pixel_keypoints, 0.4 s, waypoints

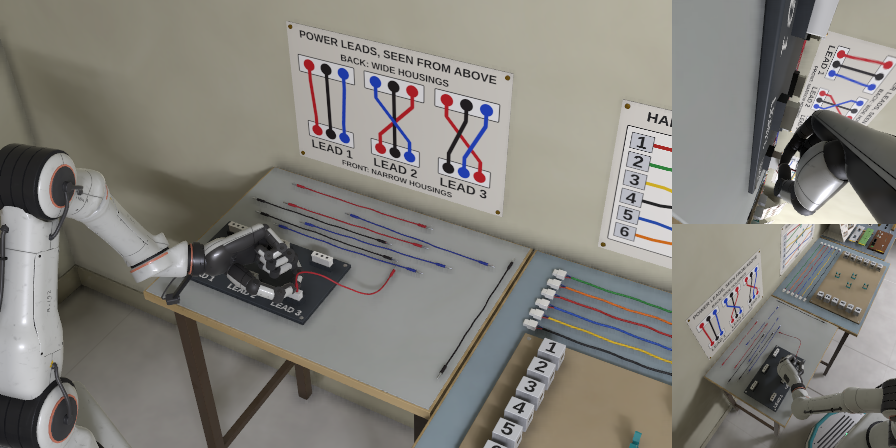R -72 125 1736, 85 52 -13, 48 -62 62, 0, tips 23 56 154, 26 76 158, 9 64 88, -14 62 79, -32 60 72. Base. Camera 2030, -6 -77 -64

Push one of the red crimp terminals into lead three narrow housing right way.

R411549501460602500465592500t500497500i500503500m500500501r499500500l501500500
